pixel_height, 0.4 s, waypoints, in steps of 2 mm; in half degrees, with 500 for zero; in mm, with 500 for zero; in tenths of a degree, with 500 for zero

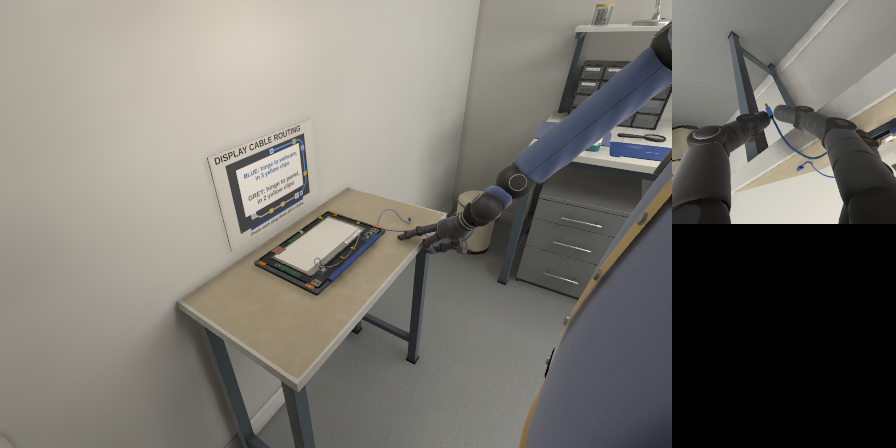R 276 682 935, -39 80 46, -92 -37 -14, 58, tips 0 -30 176, 15 -3 167, -15 104 171. Base. Camera 1468, -3 52 85, 100 5 0

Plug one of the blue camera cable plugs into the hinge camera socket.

R430246394500500500497t500500500i500500500m500494504 B500500500
